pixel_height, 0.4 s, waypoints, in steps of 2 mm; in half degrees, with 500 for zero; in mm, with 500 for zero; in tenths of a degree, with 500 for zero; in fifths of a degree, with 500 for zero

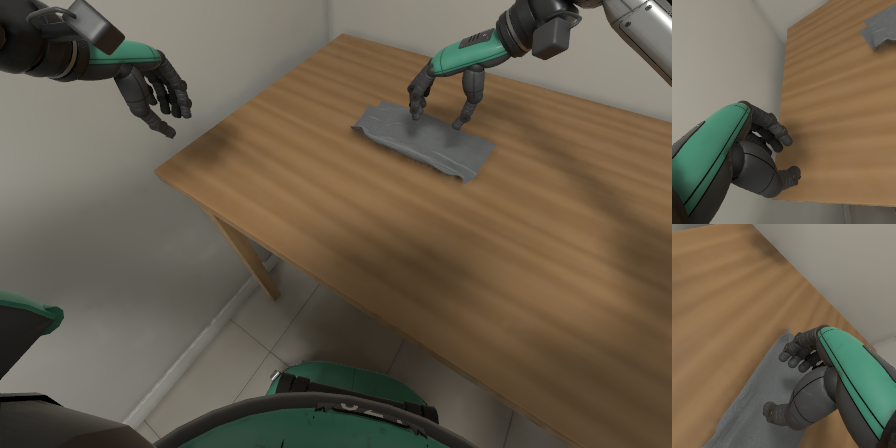R 167 298 411, -2 100 1, -89 -2 46, 54, tips 15 12 124, 21 81 125, 4 81 125, -12 82 121, -27 83 109. L -251 249 354, 2 100 8, -20 8 -98, 26, tips 15 -26 124, 21 -68 125, 4 -67 125, -13 -68 122, -28 -70 109. Base. Head 11 49. Camera 1260, -2 84 54, 100 3 0

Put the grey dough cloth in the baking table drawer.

R423119453500519499499t500499500i500501500m500501500r500501500l500501500 L173118505500500500499t500501500i500499500m500500500r500500501l500500500 B500500500
